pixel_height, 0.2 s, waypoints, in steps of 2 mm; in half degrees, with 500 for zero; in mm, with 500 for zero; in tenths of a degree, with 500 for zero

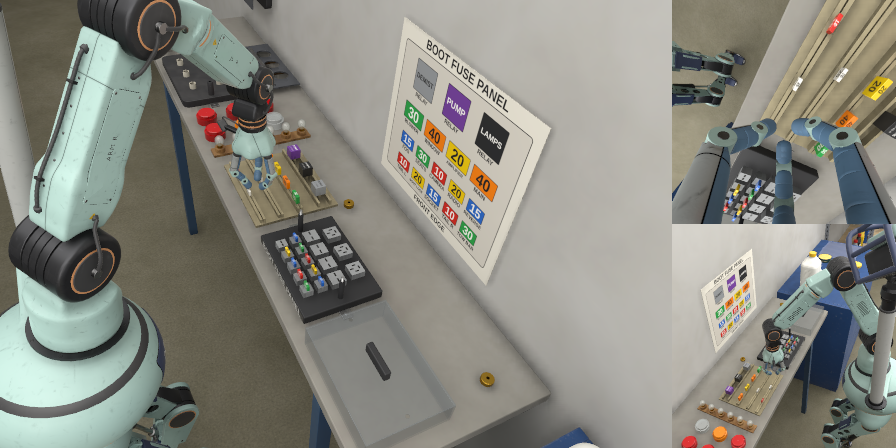R -131 780 953, 1 100 0, 90 -1 43, 20, tips 0 -18 147, 16 9 147, -15 9 147. Base. Camera 1753, 5 69 72, 100 -7 0

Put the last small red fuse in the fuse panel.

R248169484501500500501t500500500i500501500m500500500
